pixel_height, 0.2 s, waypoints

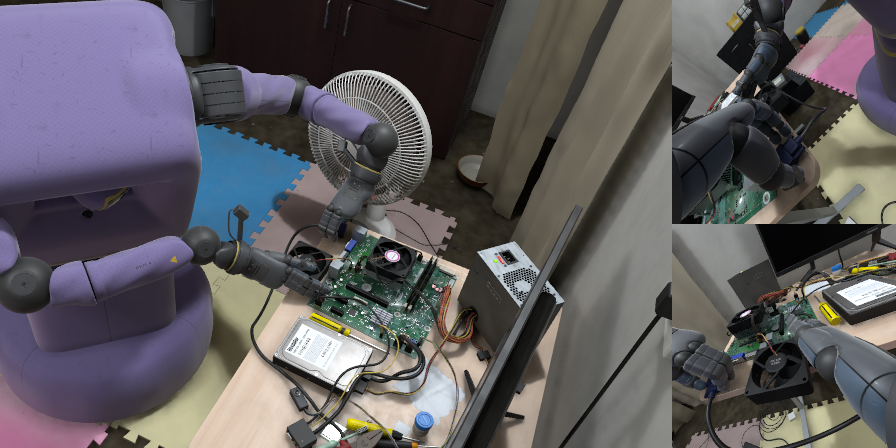R 50 965 856, 57 48 66, 71 11 -70, 26, tips 51 88 63, 26 130 84, 7 130 84. L 131 967 965, 1 100 0, 51 0 86, 43, tips 17 -11 105, 26 -69 106, 7 -69 106. Camera 984, 9 70 71, 99 -13 0

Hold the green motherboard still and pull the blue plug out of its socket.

R295266006506499506496t500500500i500499500m500493507 L337225017500500500499t500500500i500500500m500499500
